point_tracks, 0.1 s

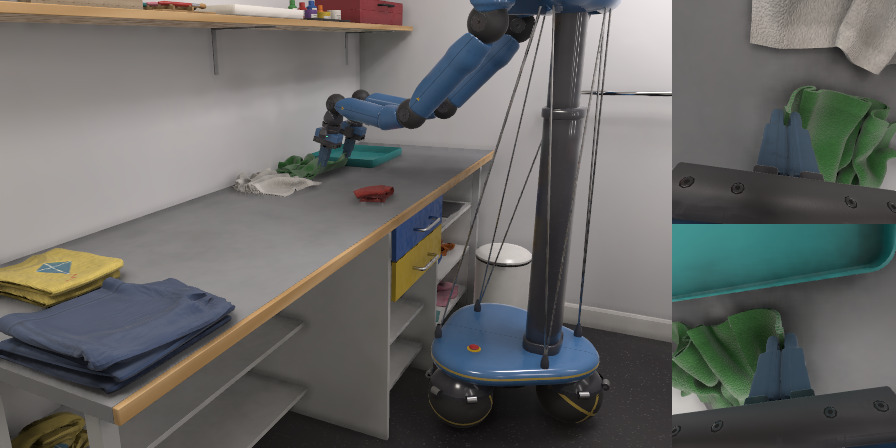R 43 -282 2333, -24 89 40, 85 38 -35, 4. L -50 -227 2161, -23 88 41, -86 -39 35, 4. Base. Camera 1273, -2 -96 -29
0: (353.3, 124.0, 2.285)
1: (343.2, 151.5, 2.337)
2: (348.5, 153.6, 2.328)
10: (328.9, 131.0, 2.112)
11: (318.7, 160.5, 2.165)
12: (324.3, 162.8, 2.157)
base: (0.000, 0.000, 0.000)

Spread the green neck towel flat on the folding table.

0: (356.4, 115.3, 2.268)
1: (344.3, 142.1, 2.324)
2: (349.1, 144.5, 2.317)
10: (332.0, 121.3, 2.095)
11: (319.5, 150.1, 2.151)
12: (324.7, 152.7, 2.144)
